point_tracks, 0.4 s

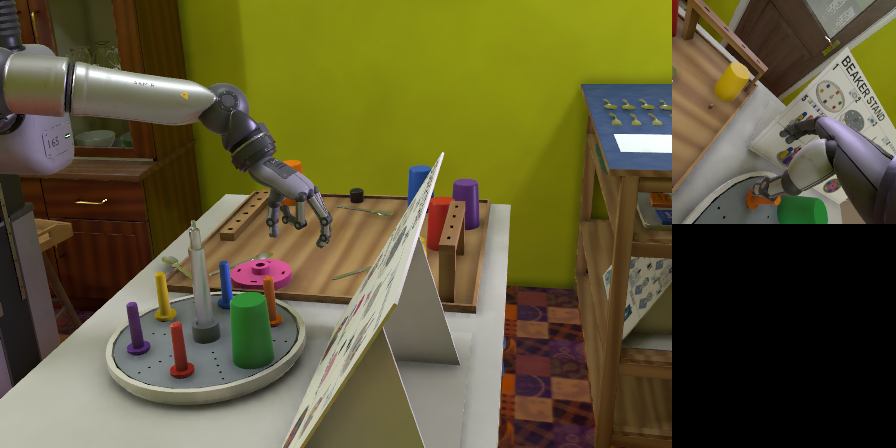R -53 14 1053, 5 93 37, 89 13 -44, 66, tips 13 0 104, 20 78 106, 5 79 106, -8 33 55. Base. Camera 1336, -4 -93 -37
0: (291.3, 150.9, 1.009)
1: (271.3, 229.0, 1.072)
2: (324.3, 237.0, 1.034)
3: (0.013, 0.000, 0.104)
4: (0.020, 0.078, 0.106)
5: (0.005, 0.079, 0.106)
6: (-0.008, 0.033, 0.055)
base: (0.000, 0.000, 0.000)

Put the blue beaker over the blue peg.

0: (292.4, 150.9, 1.010)
1: (272.3, 228.9, 1.072)
2: (325.0, 237.0, 1.035)
3: (0.013, 0.000, 0.105)
5: (0.005, 0.078, 0.105)
6: (-0.008, 0.033, 0.056)
base: (0.027, 0.095, -0.002)
